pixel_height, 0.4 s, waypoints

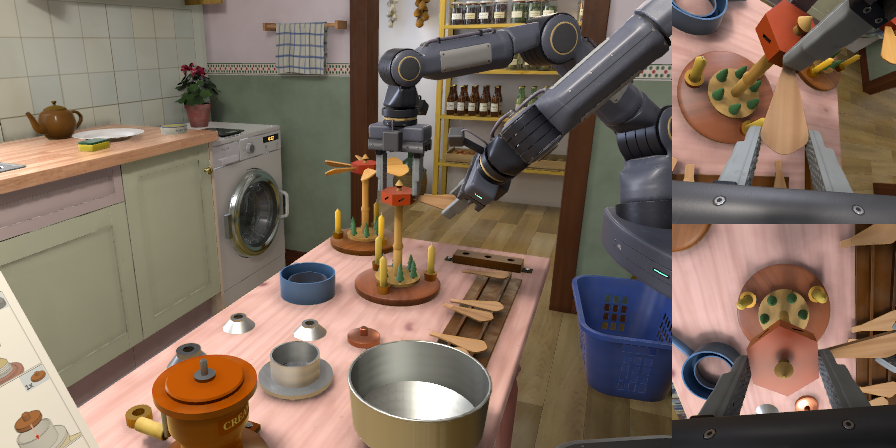R 119 267 1056, 1 100 0, 88 0 -48, 59. L 216 287 1008, -38 67 64, 40 -50 76, 40. Base. Camera 482, 0 31 95, 100 1 0

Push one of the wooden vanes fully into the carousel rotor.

R399186216500500500490 L450199200496505493461 B500500500
